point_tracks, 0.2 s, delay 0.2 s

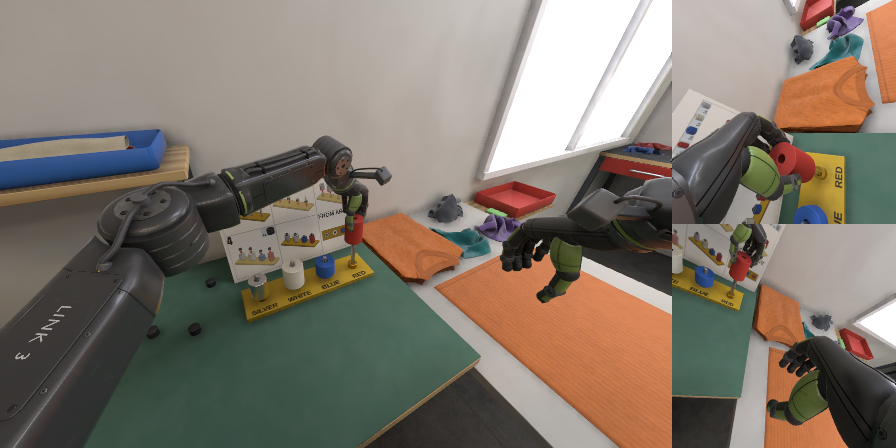R 300 85 366, 0 86 52, -8 -51 85, 49, tips 14 15 124, 21 79 125, 4 79 125, -13 80 122, -28 81 110. L 53 -7 622, 0 85 53, -46 47 -75, 41, tips 16 -17 124, 21 -72 126, 4 -74 125, -13 -65 121, -28 -69 109. Base. Head 0 32. Camera 495, 0 -85 -52
0: (565.3, 209.2, 0.304)
1: (545.0, 294.2, 0.336)
2: (510.2, 262.5, 0.395)
3: (0.014, 0.015, 0.124)
4: (0.021, 0.079, 0.125)
5: (0.004, 0.079, 0.125)
6: (-0.013, 0.080, 0.122)
7: (-0.028, 0.081, 0.110)
10: (356.9, 177.4, 0.558)
11: (350.0, 225.7, 0.599)
12: (359.2, 215.1, 0.645)
13: (0.016, -0.017, 0.124)
14: (0.021, -0.072, 0.126)
15: (0.004, -0.074, 0.125)
16: (-0.013, -0.065, 0.121)
17: (-0.028, -0.069, 0.109)
base: (0.000, 0.000, 0.000)
head: (0.003, 0.550)

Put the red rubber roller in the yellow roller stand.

0: (565.4, 209.2, 0.303)
1: (545.2, 294.3, 0.336)
2: (510.2, 262.4, 0.395)
3: (0.015, 0.014, 0.124)
10: (356.9, 182.2, 0.565)
11: (351.3, 228.2, 0.611)
12: (358.1, 220.2, 0.646)
13: (0.018, -0.046, 0.117)
14: (0.020, -0.054, 0.122)
15: (0.005, -0.063, 0.122)
16: (-0.013, -0.063, 0.120)
head: (0.006, 0.551)
